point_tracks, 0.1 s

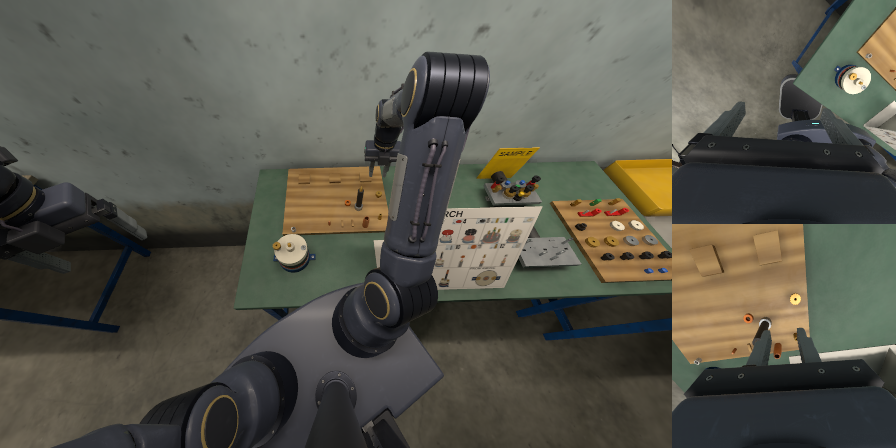R 148 -181 792, 0 52 86, 100 3 -1, 37. L -408 42 390, 0 52 86, 85 -45 27, 110. Base. Head -32 59. Camera 765, 0 -52 -86
0: (383.1, 144.1, 0.689)
1: (368.8, 171.7, 0.792)
2: (384.8, 172.1, 0.792)
10: (16.3, 207.7, 0.287)
11: (140.9, 230.2, 0.407)
12: (56.1, 266.0, 0.372)
base: (0.000, 0.000, 0.000)
head: (-0.552, 1.028)

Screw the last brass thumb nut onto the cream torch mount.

0: (389.3, 148.1, 0.727)
1: (374.8, 174.2, 0.829)
2: (390.0, 173.8, 0.830)
10: (16.8, 207.5, 0.287)
11: (141.1, 230.0, 0.408)
12: (56.3, 265.8, 0.373)
head: (-0.550, 1.028)
